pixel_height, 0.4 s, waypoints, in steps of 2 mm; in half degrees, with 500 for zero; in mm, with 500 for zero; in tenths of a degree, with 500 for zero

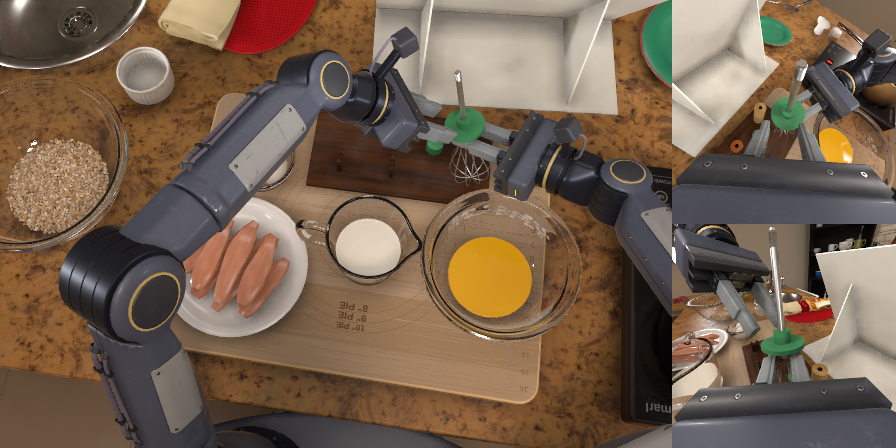R 166 852 438, -82 24 52, 54 -1 84, 17. L 124 815 436, 73 67 12, 34 -20 -92, 40. Base. Camera 1914, -2 94 33, 100 2 0

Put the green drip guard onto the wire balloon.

R469129536500500500483 L414106526513507519500 B500500500
